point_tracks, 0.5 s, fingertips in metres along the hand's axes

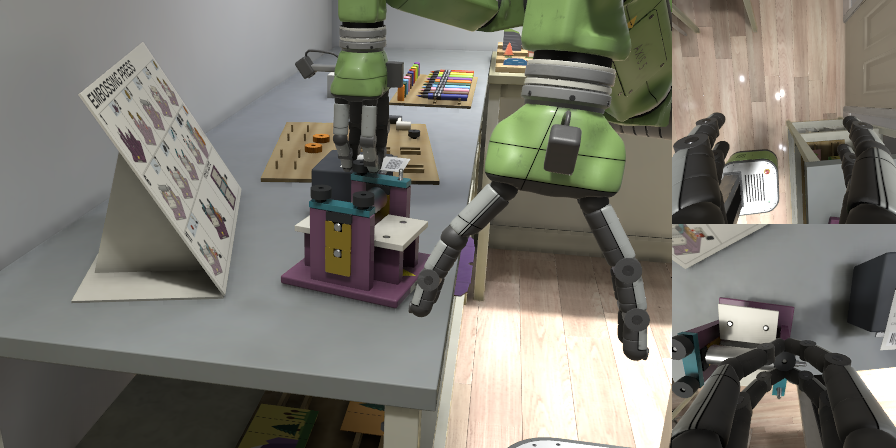R 35 -84 1018, 1 93 36, 30 -35 89, 0, tips 19 -5 146, 18 7 146, -18 6 146, -18 -5 146. L 138 65 549, -13 98 16, -96 -17 24, 126, tips 18 74 147, 18 -74 147, -18 -74 147, -18 74 147. Base. Camera 1229, 0 -93 -36
0: (361.5, 70.8, 0.974)
1: (358.8, 162.4, 1.009)
2: (362.8, 158.4, 1.026)
3 thumb: (0.019, -0.005, 0.146)
4 index: (0.018, 0.007, 0.146)
5 middle: (-0.018, 0.006, 0.146)
6 ring: (-0.018, -0.005, 0.146)
10: (555.2, 147.9, 0.530)
11: (426.2, 292.9, 0.566)
12: (631.0, 332.8, 0.531)
13 thumb: (0.018, 0.074, 0.147)
14 index: (0.018, -0.074, 0.147)
15 middle: (-0.018, -0.074, 0.147)
16 ring: (-0.018, 0.074, 0.147)
base: (0.000, 0.000, 0.000)

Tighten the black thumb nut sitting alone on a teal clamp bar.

0: (362.4, 70.1, 0.974)
1: (356.0, 161.3, 1.011)
2: (366.2, 158.3, 1.024)
3 thumb: (0.019, 0.026, 0.125)
4 index: (0.018, -0.035, 0.114)
5 middle: (-0.018, -0.035, 0.113)
6 ring: (-0.018, 0.037, 0.113)
